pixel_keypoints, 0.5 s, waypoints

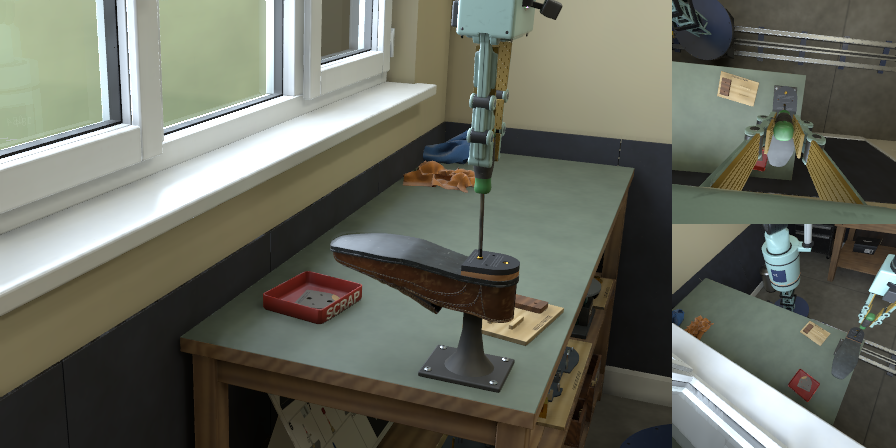R 219 -113 1296, -3 95 32, -42 27 -86, 31. Base. Camera 1429, 2 -95 -31

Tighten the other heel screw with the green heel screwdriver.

R655263502655384487643386517
